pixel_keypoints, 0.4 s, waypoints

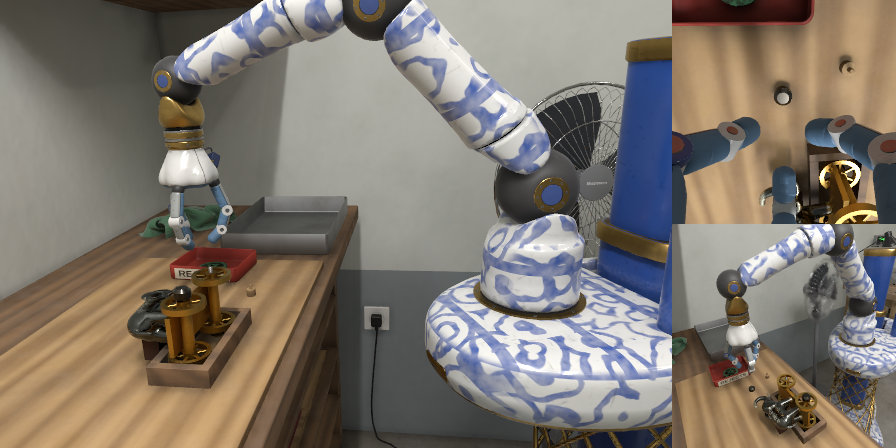R -232 22 846, 5 96 27, 73 15 -66, 37, tips 0 -27 146, 22 13 146, -23 13 146. Base. Camera 378, -3 -96 -28

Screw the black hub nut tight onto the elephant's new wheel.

R357466523356562524375575521t500500501i501500501m499501501
